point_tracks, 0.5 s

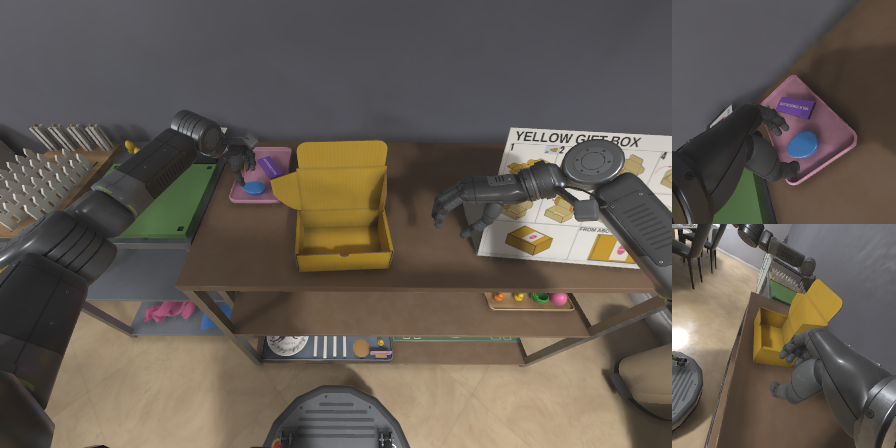R 235 5 543, -30 66 68, -91 -42 1, 41, tips 15 19 125, 21 74 126, 4 75 125, -12 74 122, -27 77 110. L -254 -141 761, 0 63 77, -12 77 -63, 52, tips 15 -14 125, 24 -80 125, 6 -80 125, -10 -40 67, -21 -39 60. Base. Head 0 49. Camera 1395, 0 -63 -77
0: (493.8, 179.5, 0.460)
1: (465.5, 232.1, 0.542)
2: (438.0, 219.4, 0.543)
3: (0.015, 0.019, 0.125)
4: (0.021, 0.074, 0.126)
5: (0.004, 0.075, 0.125)
6: (-0.012, 0.074, 0.122)
7: (-0.027, 0.077, 0.110)
10: (232.4, 135.4, 0.668)
11: (240.6, 181.6, 0.738)
12: (248.9, 165.0, 0.783)
13: (0.015, -0.014, 0.125)
14: (0.024, -0.080, 0.125)
15: (0.006, -0.080, 0.125)
16: (-0.010, -0.040, 0.067)
17: (-0.021, -0.039, 0.060)
base: (0.000, 0.000, 0.000)
head: (0.006, 0.854)

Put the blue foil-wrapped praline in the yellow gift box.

0: (493.8, 179.5, 0.461)
1: (465.6, 232.0, 0.543)
2: (438.0, 219.3, 0.543)
3: (0.015, 0.019, 0.124)
4: (0.021, 0.075, 0.126)
5: (0.004, 0.076, 0.125)
6: (-0.012, 0.075, 0.122)
7: (-0.027, 0.076, 0.109)
10: (241.1, 152.5, 0.719)
11: (249.3, 195.1, 0.787)
12: (253.7, 177.0, 0.837)
13: (0.015, -0.010, 0.125)
14: (0.024, -0.084, 0.125)
15: (0.006, -0.084, 0.125)
16: (-0.010, -0.041, 0.066)
head: (0.004, 0.852)
